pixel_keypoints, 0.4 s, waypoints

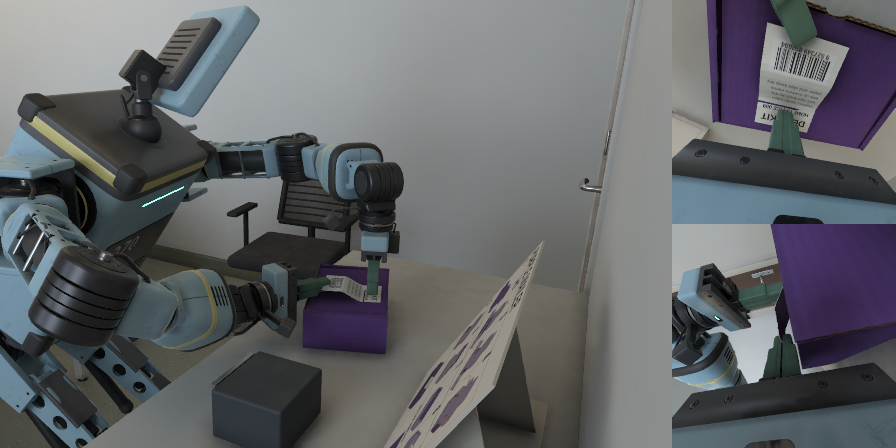R -25 115 1060, 80 -15 59, -4 96 29, 0. L 70 122 1063, -3 96 29, 9 -29 95, 0. Base. Camera 510, 4 -96 -29

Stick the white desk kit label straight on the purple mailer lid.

R419608499474575497474601501 L539508501535593501535600501 B500500500
